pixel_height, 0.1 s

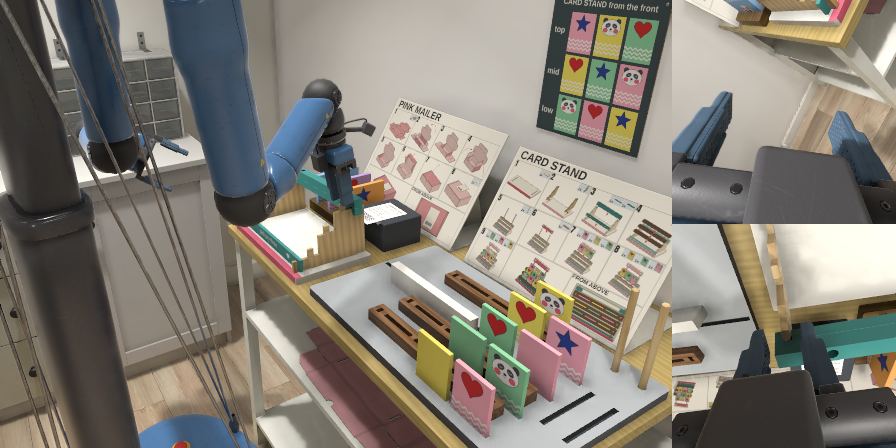R 8 499 1148, 17 98 4, -52 5 85, 32. L -428 536 1415, 86 50 11, -38 77 -52, 94. Base. Camera 666, 0 44 90, 100 1 0

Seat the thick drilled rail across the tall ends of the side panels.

R341201154 L175169130 B500500500
